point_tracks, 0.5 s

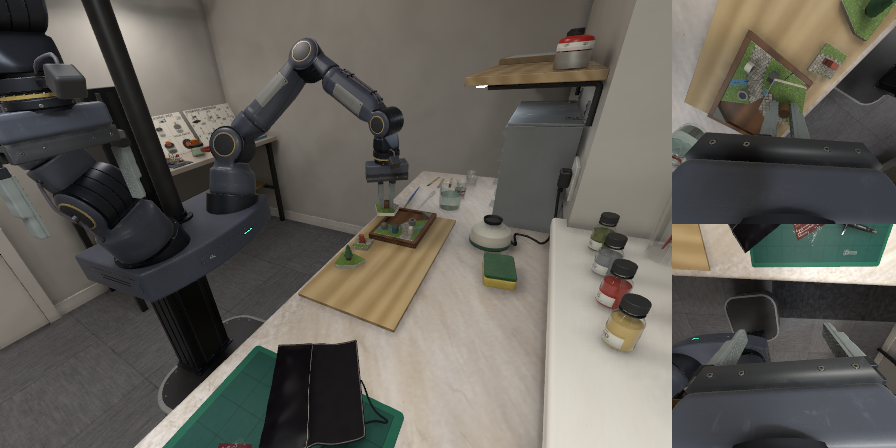R -317 -23 393, 9 88 47, -42 46 -79, 110. L 145 -61 866, 8 88 47, -100 7 5, 15. Base. Camera 1253, -9 -88 -47
0: (42.2, 108.0, 0.337)
1: (138.3, 187.3, 0.444)
2: (31.7, 229.1, 0.342)
10: (385.3, 161.0, 0.809)
11: (379.4, 202.2, 0.866)
12: (391.7, 201.3, 0.865)
base: (0.000, 0.000, 0.000)

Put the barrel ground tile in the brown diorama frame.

0: (43.0, 107.8, 0.337)
1: (138.8, 187.2, 0.444)
2: (32.3, 228.8, 0.342)
10: (396.0, 171.0, 0.873)
11: (392.3, 207.9, 0.934)
12: (398.6, 209.0, 0.924)
